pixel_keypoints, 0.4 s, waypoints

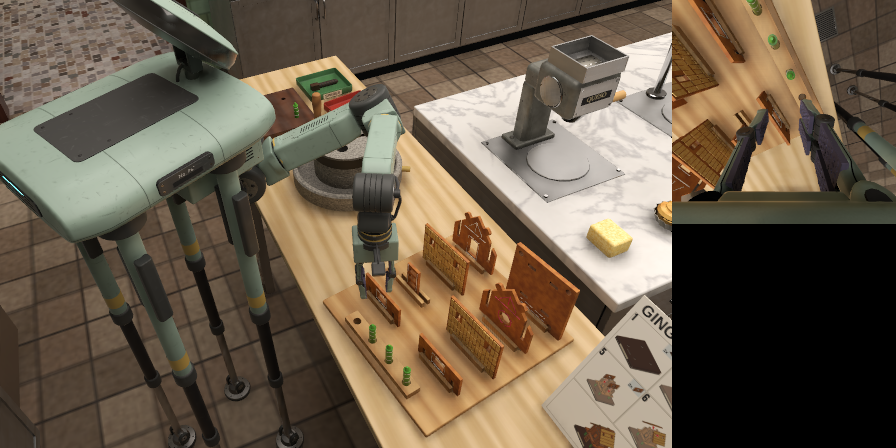R 81 123 1146, 6 72 69, -100 7 2, 40. Base. Camera 1045, -5 -72 -69

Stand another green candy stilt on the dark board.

R536575500550633500521635499 B500500500
